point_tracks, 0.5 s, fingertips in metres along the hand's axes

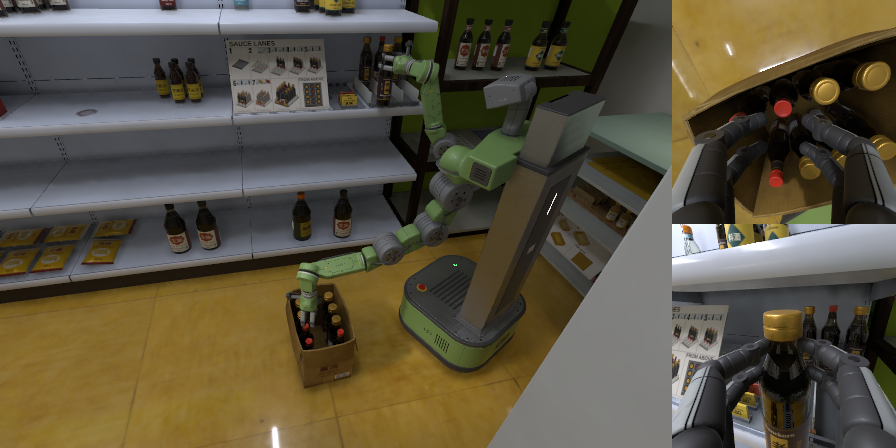R 218 -697 1530, -50 -52 69, 87 -28 41, 25, tips 18 -20 145, 18 21 145, -18 33 146, -18 -32 146. L -106 381 1461, -3 80 60, 11 -60 79, 38, tips 19 27 147, 18 -27 147, -18 -27 147, -18 27 147. Base. Camera 1489, 3 -80 -60
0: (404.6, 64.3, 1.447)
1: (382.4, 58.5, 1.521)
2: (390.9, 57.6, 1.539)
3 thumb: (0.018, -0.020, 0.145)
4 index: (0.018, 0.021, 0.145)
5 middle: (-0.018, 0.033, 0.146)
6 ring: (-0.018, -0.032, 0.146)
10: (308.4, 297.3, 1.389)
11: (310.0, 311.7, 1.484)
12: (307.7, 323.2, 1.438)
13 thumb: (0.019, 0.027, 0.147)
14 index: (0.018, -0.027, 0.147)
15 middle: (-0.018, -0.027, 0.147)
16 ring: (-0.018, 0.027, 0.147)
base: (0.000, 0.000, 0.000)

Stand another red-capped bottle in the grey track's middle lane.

0: (395.7, 59.3, 1.527)
1: (376.6, 53.3, 1.602)
2: (382.1, 52.8, 1.615)
3 thumb: (0.018, 0.007, 0.132)
4 index: (0.018, -0.020, 0.122)
5 middle: (-0.018, -0.019, 0.119)
6 ring: (-0.018, 0.019, 0.119)
10: (308.6, 305.6, 1.417)
11: (310.1, 319.1, 1.512)
12: (307.7, 330.7, 1.466)
13 thumb: (0.018, 0.028, 0.146)
14 index: (0.018, -0.026, 0.146)
15 middle: (-0.018, -0.028, 0.146)
16 ring: (-0.018, 0.028, 0.147)
